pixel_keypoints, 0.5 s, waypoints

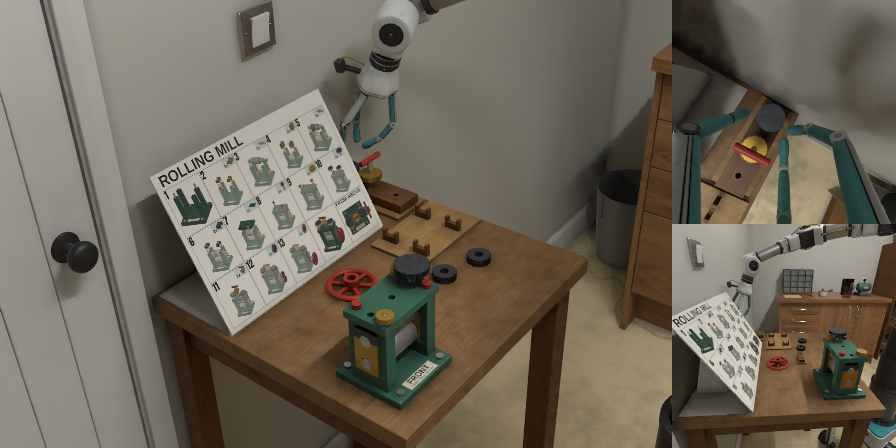R 50 -173 1874, -21 68 70, 64 -44 63, 47, tips 0 -66 200, 10 6 200, -10 6 199. Base. Camera 972, -6 -84 -54

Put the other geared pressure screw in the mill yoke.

R532336518510409518528393516t500500500i499499500m501500500 B500500500
